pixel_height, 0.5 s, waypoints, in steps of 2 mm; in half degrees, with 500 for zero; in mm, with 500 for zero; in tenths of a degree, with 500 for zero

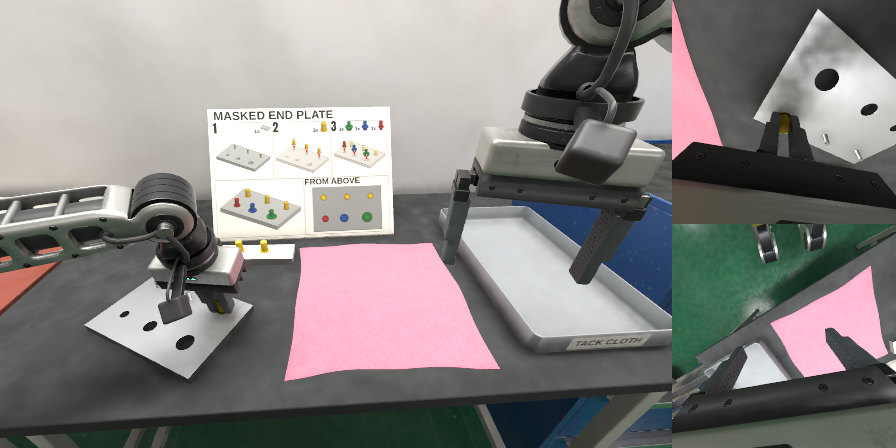R 177 183 229, 0 100 0, -97 0 24, 110. L -186 359 333, 2 97 23, -100 0 9, 13. Base. Camera 1213, 0 53 85, 100 0 0

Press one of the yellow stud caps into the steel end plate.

L223310418500500500497 B500500500
